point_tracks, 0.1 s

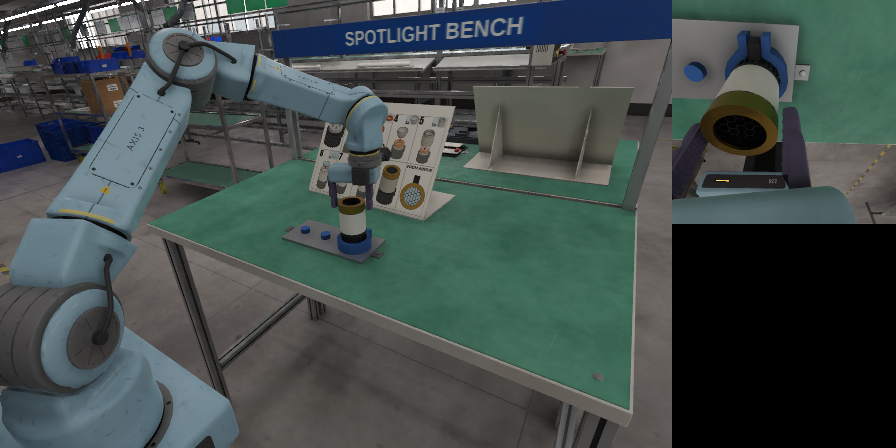R 67 -44 812, 9 89 45, 93 9 -35, 70. Base. Camera 457, -8 -89 -46
0: (363.0, 149.1, 0.757)
1: (346.4, 201.4, 0.827)
2: (386.1, 204.1, 0.796)
base: (0.000, 0.000, 0.000)

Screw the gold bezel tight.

0: (363.6, 146.9, 0.772)
1: (346.2, 202.4, 0.823)
2: (386.0, 197.3, 0.830)
